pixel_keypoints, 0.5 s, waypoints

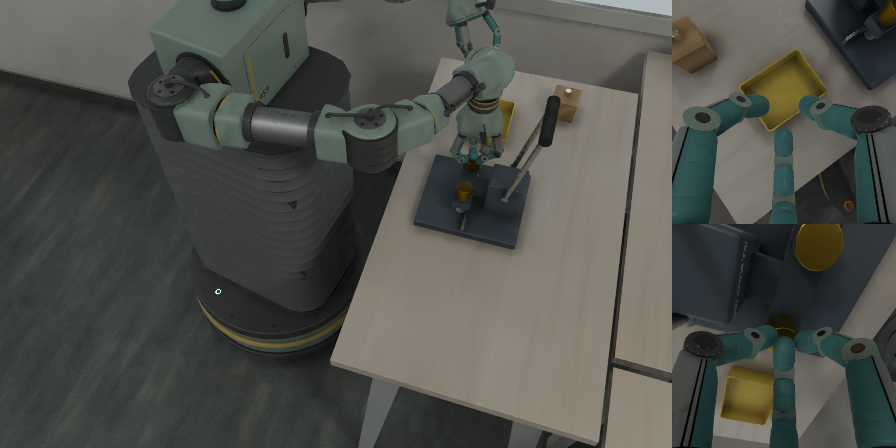R 292 -143 1371, 5 60 80, -85 -39 35, 7, tips 0 -15 143, 9 14 144, 3 -1 134. L 329 -377 1459, 38 86 33, -49 49 -72, 30, tips 0 23 146, 20 -12 146, -20 -12 146. Base. Camera 1163, -5 -57 -82

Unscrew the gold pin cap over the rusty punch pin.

R641340505638396511632404500t500515492i479480482m502499498 L626175501639257499647246502t500500500i500500500m500500500 B500500500
